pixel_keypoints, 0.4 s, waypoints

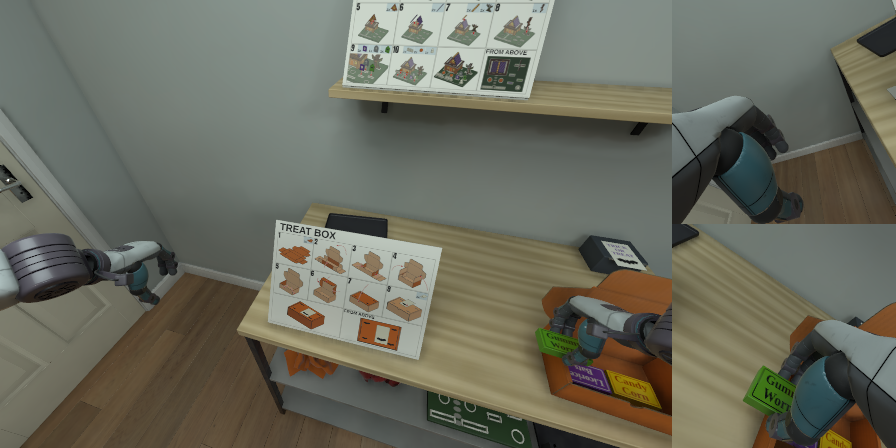R 502 260 575, -2 79 61, 34 -57 75, 45, tips 21 22 153, 30 87 154, 6 87 154. L -430 146 646, 0 72 70, 1 70 -72, 60, tips 21 -18 153, 30 -98 154, 6 -98 154. Base. Camera 706, 0 -76 -65

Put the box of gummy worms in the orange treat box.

R804657496768715516759682493t501512498i500493498m500496499 L300540502317610497334565505t500501500i500500500m500500500 B500500500
